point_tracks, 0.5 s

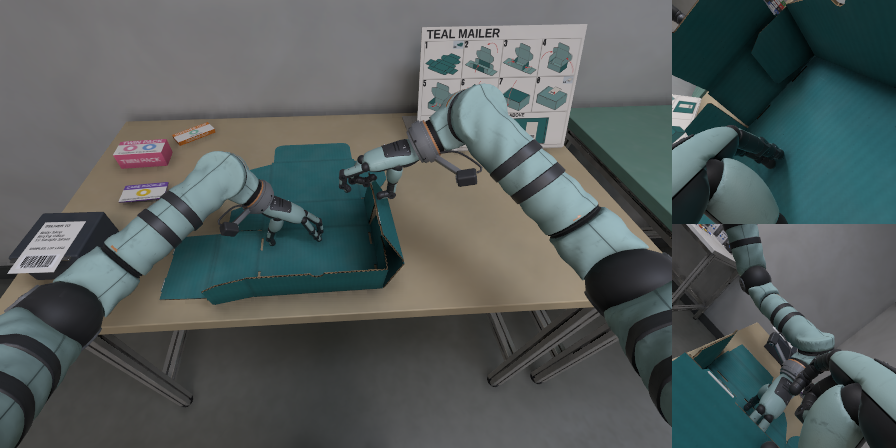R 45 -47 534, -33 64 69, -94 -16 -30, 30, tips 12 10 91, 13 70 91, 5 36 62. L -86 31 657, 2 65 76, -99 12 -8, 81, tips 14 6 102, 18 -89 104, 3 -90 105. Base. Head 0 42. Camera 527, 0 -66 -75
0: (394.3, 136.2, 0.451)
1: (374.8, 198.0, 0.541)
2: (347.8, 192.4, 0.526)
3: (0.012, 0.010, 0.091)
4: (0.013, 0.070, 0.091)
5: (0.005, 0.036, 0.062)
10: (285.8, 196.8, 0.566)
11: (269.5, 241.0, 0.653)
12: (317.8, 235.1, 0.660)
13: (0.014, 0.006, 0.102)
14: (0.018, -0.089, 0.104)
15: (0.003, -0.090, 0.105)
base: (0.000, 0.000, 0.000)
head: (-0.001, 0.734)

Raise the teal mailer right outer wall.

0: (347.0, 151.2, 0.465)
1: (335.7, 208.9, 0.556)
2: (307.6, 203.5, 0.540)
4: (0.013, 0.069, 0.091)
5: (0.005, 0.037, 0.062)
10: (287.3, 200.3, 0.574)
11: (269.8, 243.7, 0.659)
12: (317.5, 238.4, 0.668)
13: (0.015, 0.006, 0.103)
15: (0.003, -0.092, 0.106)
